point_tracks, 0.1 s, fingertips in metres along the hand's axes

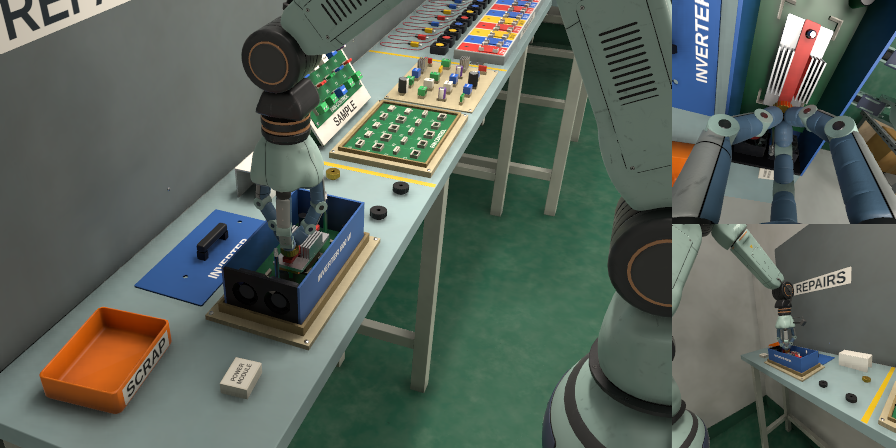R -61 17 939, 0 84 54, 82 31 -48, 3, tips 0 -10 146, 8 5 146, -8 4 146. Base. Camera 613, 0 -84 -54
0: (286.1, 154.9, 0.874)
1: (282.4, 232.9, 0.945)
2: (296.1, 238.5, 0.934)
3 thumb: (0.000, -0.010, 0.146)
4 index: (0.008, 0.005, 0.146)
5 middle: (-0.008, 0.004, 0.146)
base: (0.000, 0.000, 0.000)

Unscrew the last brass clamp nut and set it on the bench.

0: (284.9, 152.7, 0.873)
1: (274.2, 227.5, 0.950)
2: (303.6, 239.5, 0.926)
3 thumb: (0.000, -0.023, 0.150)
4 index: (0.022, 0.008, 0.149)
5 middle: (-0.020, 0.012, 0.150)
